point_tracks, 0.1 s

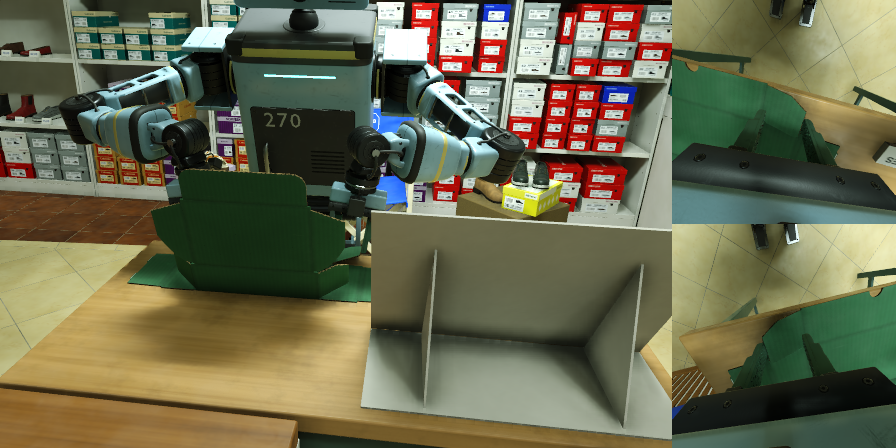R -277 22 1153, 12 93 34, 99 -7 -14, 51. L 29 41 1120, -16 91 37, 98 19 -5, 50. Base. Camera 494, 2 -93 -37
0: (193.8, 179.3, 1.112)
1: (189.6, 234.3, 1.158)
2: (221.1, 232.1, 1.148)
10: (359.1, 188.5, 1.076)
11: (365.7, 246.0, 1.119)
12: (332.4, 239.5, 1.122)
base: (0.000, 0.000, 0.000)

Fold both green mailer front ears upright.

0: (188.9, 184.6, 1.118)
1: (187.2, 239.3, 1.165)
2: (217.8, 236.2, 1.154)
10: (364.6, 194.4, 1.078)
11: (369.0, 251.5, 1.122)
12: (336.4, 244.2, 1.125)
